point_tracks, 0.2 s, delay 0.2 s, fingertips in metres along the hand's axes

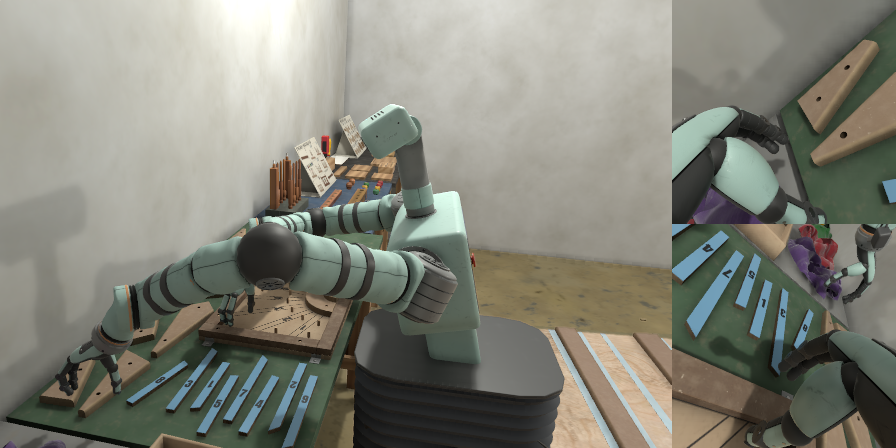R -228 216 1120, -3 94 33, -54 26 -80, 58, tips 12 4 105, 17 75 106, 4 75 106. L -438 296 854, -3 95 32, 100 4 -2, 68, tips 13 1 104, 18 -79 106, 3 -79 105. Base. Camera 638, 4 -95 -32
0: (237.4, 267.8, 1.080)
1: (250.5, 307.2, 1.151)
2: (227.3, 320.8, 1.088)
3 thumb: (0.012, 0.004, 0.105)
4 index: (0.017, 0.075, 0.106)
5 middle: (0.004, 0.075, 0.106)
10: (84.1, 328.7, 0.815)
11: (117.2, 387.6, 0.853)
12: (69.4, 385.3, 0.855)
13 thumb: (0.013, 0.001, 0.104)
14 index: (0.018, -0.079, 0.106)
15 middle: (0.003, -0.079, 0.105)
base: (0.000, 0.000, 0.000)

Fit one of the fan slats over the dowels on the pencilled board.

0: (213.6, 262.2, 1.102)
1: (235.3, 303.6, 1.164)
2: (195.5, 311.9, 1.118)
3 thumb: (0.013, -0.005, 0.105)
4 index: (0.017, 0.084, 0.106)
5 middle: (0.004, 0.084, 0.106)
10: (84.1, 328.7, 0.815)
11: (117.2, 387.7, 0.853)
12: (69.3, 385.3, 0.855)
13 thumb: (0.013, 0.000, 0.104)
14 index: (0.018, -0.080, 0.106)
